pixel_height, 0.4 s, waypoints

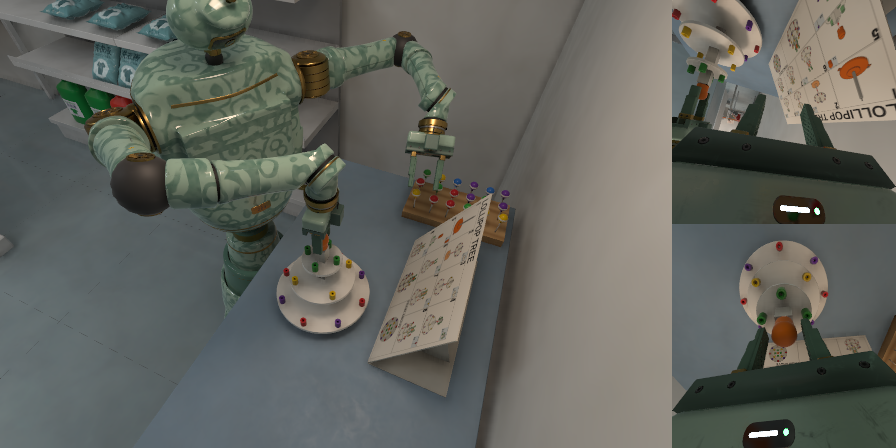R -27 645 530, -1 100 1, 28 -1 96, 46. L 220 607 678, -15 68 -72, 98 1 -19, 50. Base. Camera 892, 1 74 67, 100 -1 0

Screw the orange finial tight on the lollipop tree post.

R321239247501402500500 L422183285 B500500500
